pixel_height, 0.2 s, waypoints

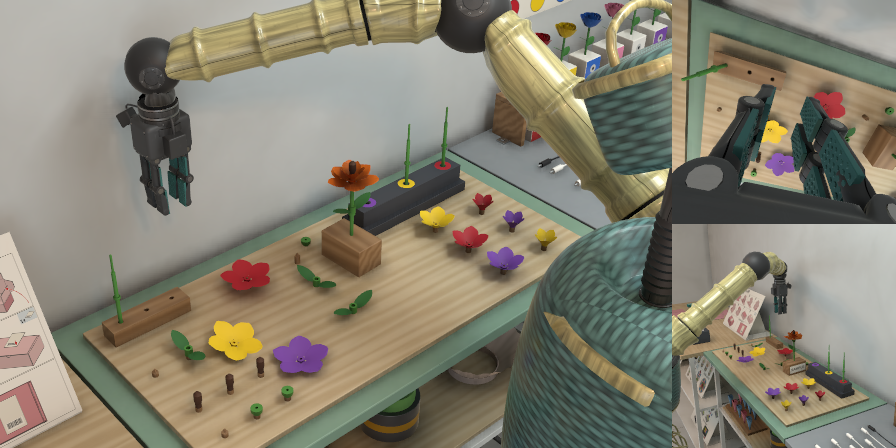R -271 886 1367, 1 100 0, 76 0 65, 29. Base. Camera 1126, 0 57 82, 100 0 0

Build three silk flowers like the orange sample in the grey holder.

R141211227500500501500 B500500500
